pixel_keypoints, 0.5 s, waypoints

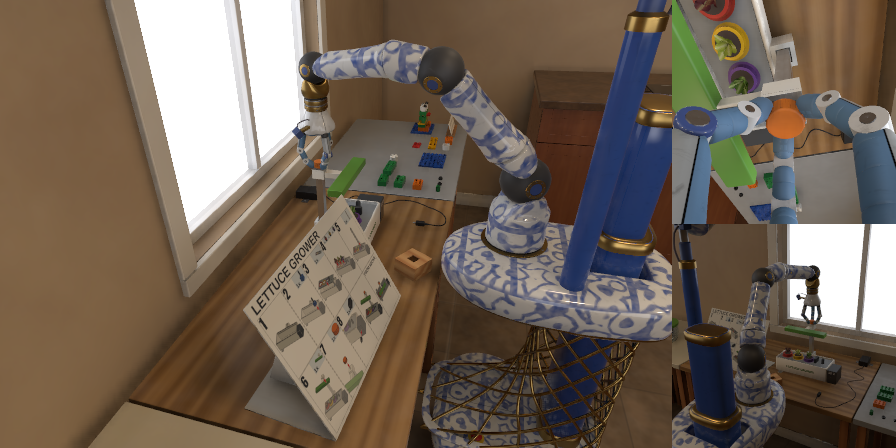R -44 -167 1255, 4 85 53, -50 -44 75, 22, tips 0 -18 145, 18 9 146, -16 9 145. Base. Camera 757, -4 -86 -52

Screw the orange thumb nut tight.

R480342500482409503483402496t500528482i464482472m534481473 B500500500
